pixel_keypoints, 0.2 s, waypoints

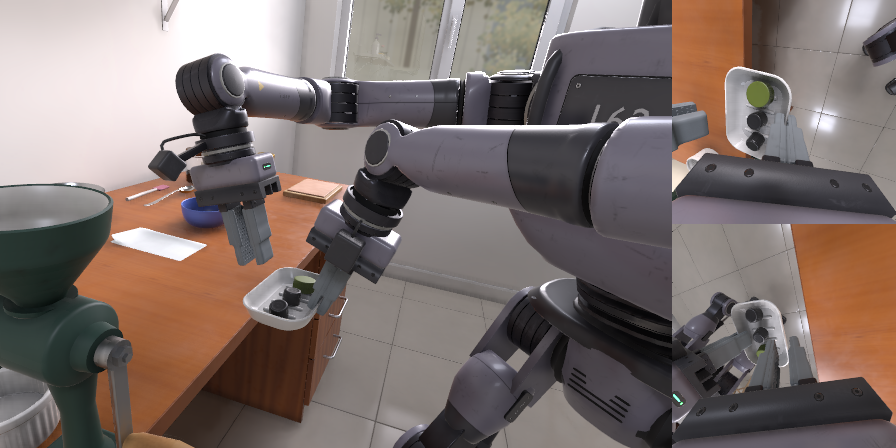R -107 38 483, 18 95 25, -92 8 37, 17. L -18 97 474, -41 81 41, 85 51 -16, 3. Camera 332, 12 -93 -34

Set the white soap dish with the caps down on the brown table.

R396413503431546503407549503 L527498500492617500480605499
